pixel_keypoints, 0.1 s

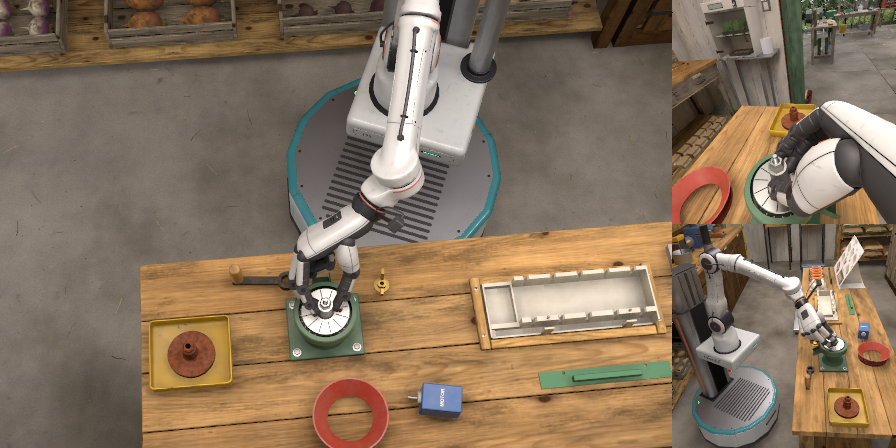R -19 150 1715, 1 91 42, -100 3 -5, 19, tips 21 46 176, 34 87 178, 9 86 178, -15 61 79, -31 60 72. Base. Camera 1764, 3 -40 -91

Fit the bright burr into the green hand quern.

R488532501495616500483616501t503527491i498488496m499487495r500500500l501500500 B500500500
